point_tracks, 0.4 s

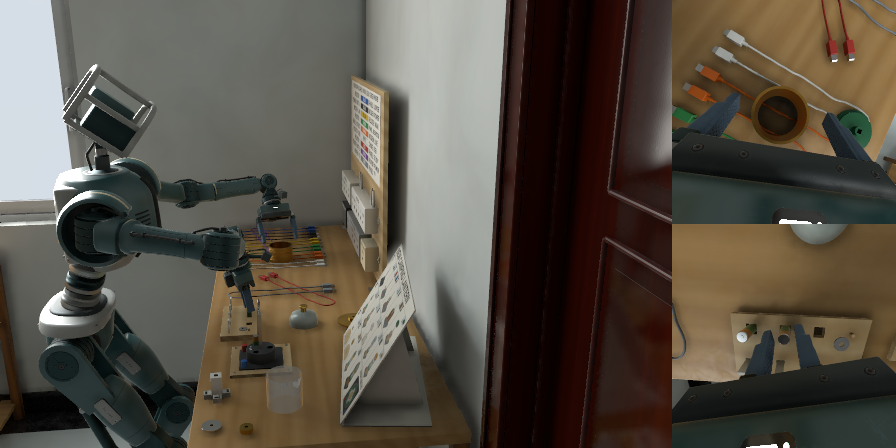R -247 230 1885, 19 92 35, 37 27 -89, 28. L -200 49 2376, 24 94 -26, -91 12 -39, 109. Base. Camera 805, -1 -96 -29
0: (237.5, 266.3, 1.843)
1: (245.7, 301.1, 1.907)
2: (250.0, 307.4, 1.864)
10: (271.7, 205.4, 2.406)
11: (261.6, 239.1, 2.350)
12: (295.9, 234.3, 2.401)
base: (0.000, 0.000, 0.000)

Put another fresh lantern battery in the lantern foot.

0: (237.5, 266.3, 1.843)
1: (246.6, 302.3, 1.898)
2: (249.1, 306.1, 1.873)
